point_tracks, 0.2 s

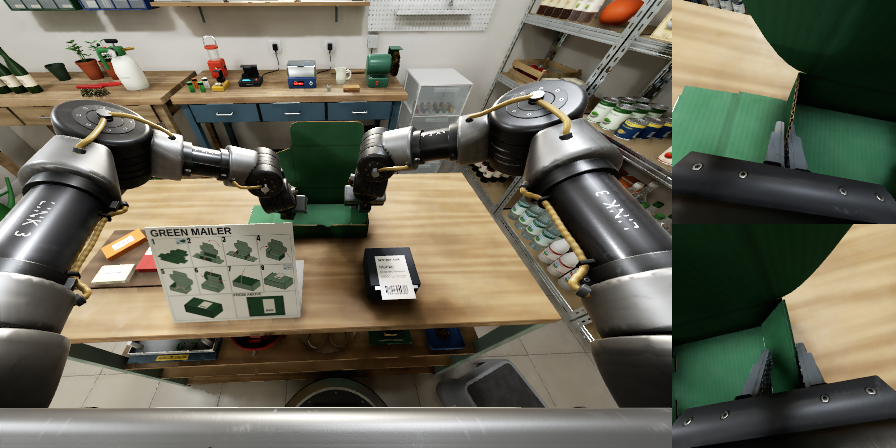R 79 -61 724, 0 20 98, 100 -1 0, 34. L -140 -49 751, 1 9 100, 100 2 -2, 2. Base. Head 0 49. Camera 1420, 0 -66 -75
0: (364.3, 191.9, 0.607)
1: (351.2, 204.3, 0.724)
2: (367.8, 204.2, 0.724)
10: (284.8, 201.9, 0.631)
11: (296.6, 208.4, 0.751)
12: (290.0, 208.2, 0.751)
base: (0.000, 0.000, 0.000)
head: (0.000, 0.848)

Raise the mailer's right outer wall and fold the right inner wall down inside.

0: (366.0, 195.1, 0.617)
1: (356.6, 207.1, 0.734)
2: (365.4, 207.0, 0.734)
10: (285.2, 202.4, 0.634)
11: (296.7, 209.2, 0.754)
12: (290.8, 209.0, 0.754)
head: (-0.001, 0.847)
